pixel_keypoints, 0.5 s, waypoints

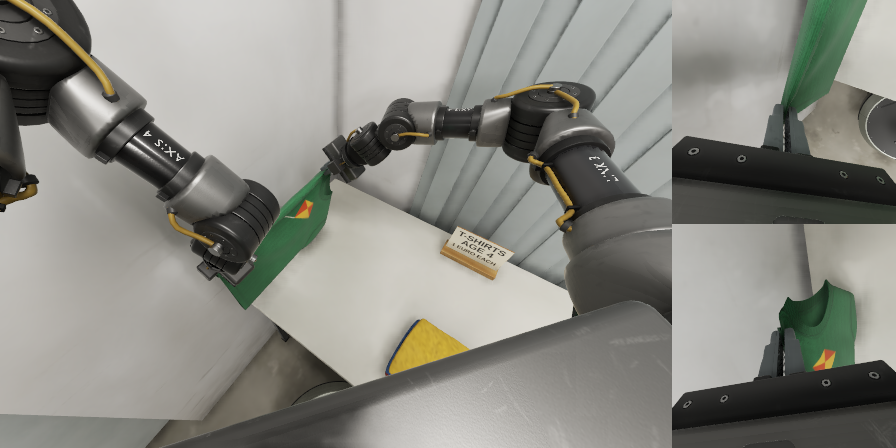R -28 -159 756, -52 9 85, 59 76 28, 4. L -252 88 562, -44 28 85, 69 71 12, 4. Base. Head -15 52. Camera 777, 0 -61 -79

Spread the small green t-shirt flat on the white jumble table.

R523423528499437527502443523 L406572539404589532399581535
